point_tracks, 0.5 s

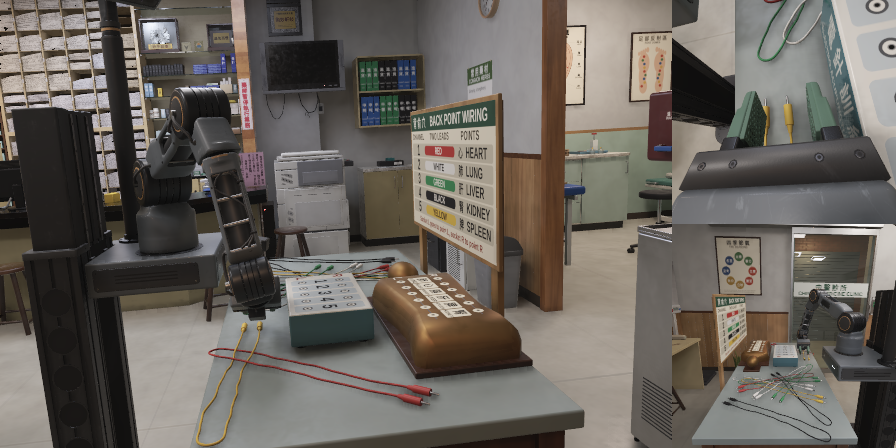R -162 165 1083, -8 36 93, 99 -7 11, 45. Base. Camera 390, -6 -98 -16
0: (253.5, 288.0, 0.971)
1: (241.7, 303.2, 1.079)
2: (273.0, 300.3, 1.086)
base: (0.000, 0.000, 0.000)

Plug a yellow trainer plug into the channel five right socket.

0: (253.7, 290.3, 0.971)
1: (247.1, 304.5, 1.081)
2: (268.3, 302.7, 1.086)
